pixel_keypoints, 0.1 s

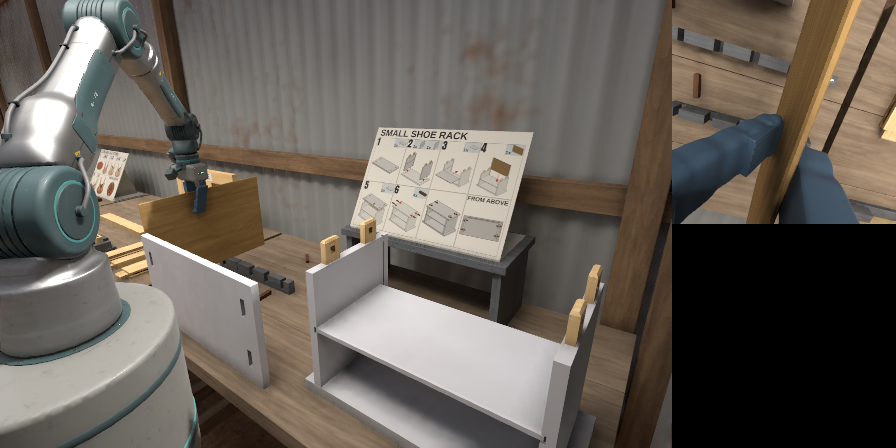R -418 -36 1171, 5 95 32, -76 -17 63, 3. Base. Camera 1361, -5 -94 -33

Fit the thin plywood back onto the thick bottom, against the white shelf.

R354413489363473494361471489 B500500500
